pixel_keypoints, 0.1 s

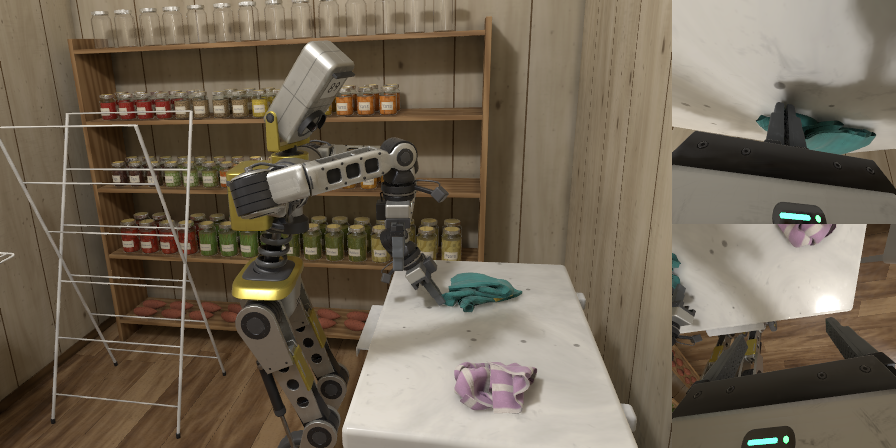R 131 62 1198, 4 95 30, -13 30 -94, 110. L 278 201 1544, 60 79 12, 22 -31 93, 3. Base. Camera 1535, -4 -95 -30

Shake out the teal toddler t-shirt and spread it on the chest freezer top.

L579542497605593494604596499 B500500500
